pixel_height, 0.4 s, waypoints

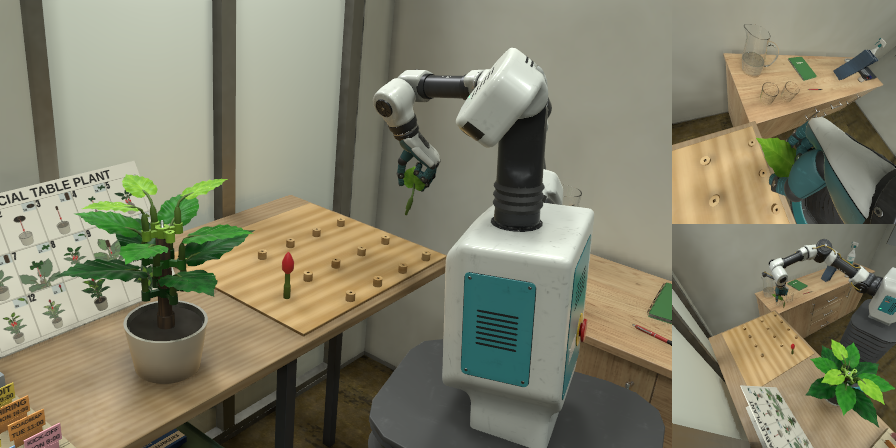R 217 593 1618, -18 97 15, 98 18 -3, 22, tips 15 20 124, 15 70 125, 6 44 65, -10 42 57, -22 41 52. Base. Camera 823, 2 40 92, 100 -6 0

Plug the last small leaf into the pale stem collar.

R405176270493568507485t500506499i501495499m500500500r500500500l500500500 B500500500
